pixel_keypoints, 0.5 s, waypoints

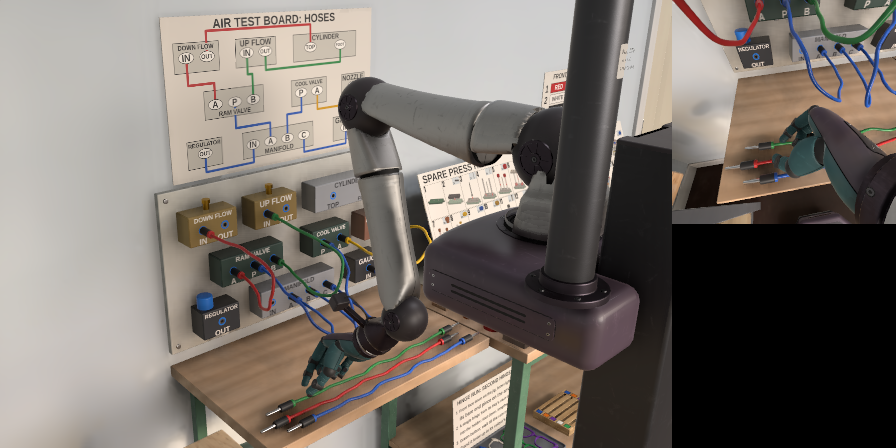R -47 287 1234, -57 82 5, -27 -24 93, 10, tips 15 29 124, 15 65 126, 7 44 74, -10 40 66, -22 39 60. Base. Camera 1604, 0 -94 -35

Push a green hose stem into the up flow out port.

R486659517457752508449742500t500499500i500500500m500500500r500500500l500500500 B500500500
